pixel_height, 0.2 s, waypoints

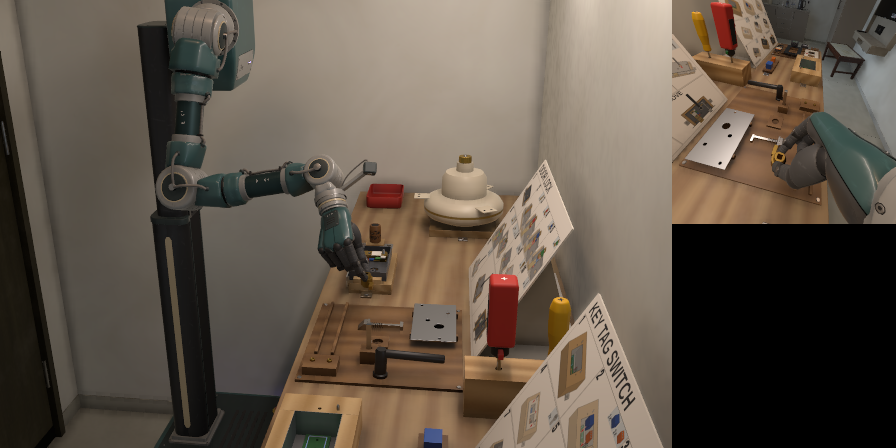R 44 606 1366, 46 88 -12, -24 -1 -97, 4, tips 15 34 124, 16 61 126, 7 45 63, -10 42 57, -22 42 51. Base. Camera 693, -1 35 94, 100 2 0

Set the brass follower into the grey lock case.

R366258091501496503496t502514496i502485495m500500500r500500500l500500500 B500500500
